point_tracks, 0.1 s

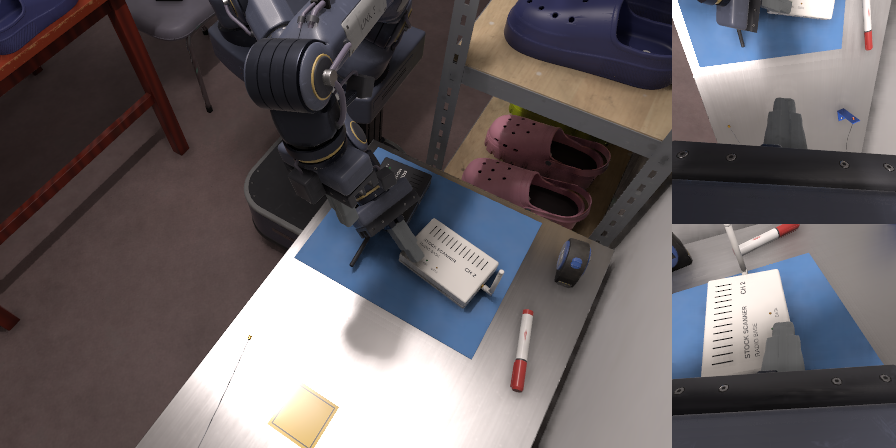R 134 51 883, 57 81 12, -76 57 -31, 0. L 14 -12 675, 27 59 76, 70 43 -58, 0. Camera 1654, -4 -52 -86
0: (374.6, 195.0, 0.869)
1: (418.2, 249.5, 0.887)
2: (409.9, 256.4, 0.880)
10: (319.6, 148.8, 0.584)
11: (351.7, 216.8, 0.669)
12: (340.7, 210.4, 0.681)

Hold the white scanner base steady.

0: (373.0, 198.3, 0.875)
1: (415.9, 252.2, 0.894)
2: (407.6, 259.2, 0.888)
10: (319.9, 149.1, 0.584)
11: (352.0, 217.1, 0.669)
12: (340.8, 210.6, 0.681)
